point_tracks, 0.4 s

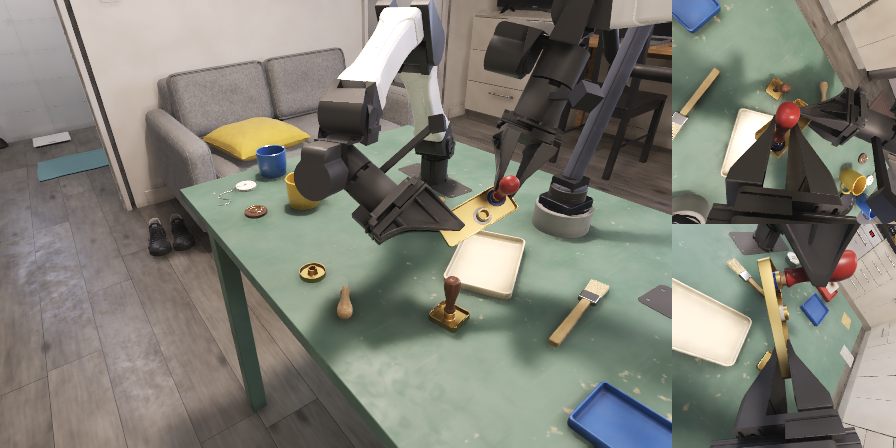R 167 -1 605, 71 68 -17, -7 -17 -98, 9. L 222 -49 562, -38 90 19, -90 -41 14, 18. Camera 450, -5 -86 -51
0: (391.3, 165.8, 0.625)
1: (452.2, 224.0, 0.619)
2: (456.2, 220.5, 0.591)
10: (549.4, 96.7, 0.539)
11: (491.4, 179.5, 0.565)
12: (519.7, 191.2, 0.559)

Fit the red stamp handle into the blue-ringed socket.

0: (389.9, 167.9, 0.625)
1: (452.2, 224.3, 0.619)
2: (455.7, 222.0, 0.596)
10: (551.1, 99.6, 0.541)
11: (493.7, 181.8, 0.569)
12: (514.1, 191.1, 0.565)
